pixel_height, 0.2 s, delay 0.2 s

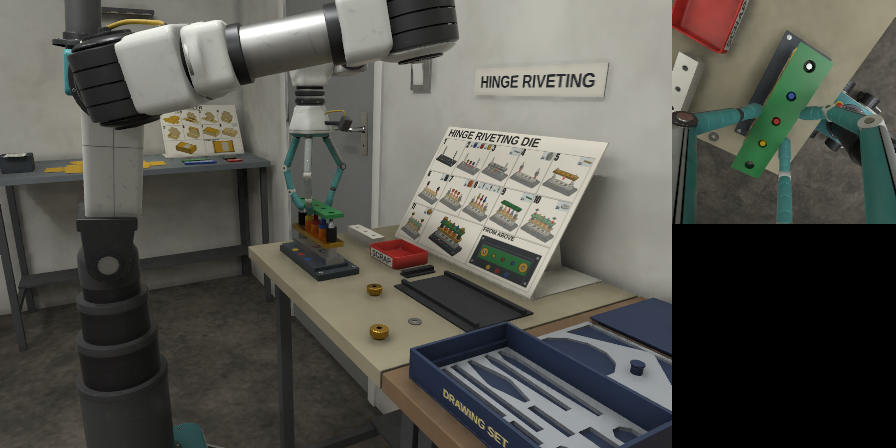R -50 234 977, 0 100 -1, -89 0 -45, 44, tips 0 -34 199, 22 13 199, -21 13 198. Base. Camera 356, 0 27 96, 100 0 0

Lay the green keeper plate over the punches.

R310211111500500500485t500516497i497488498m502489498 B500500500
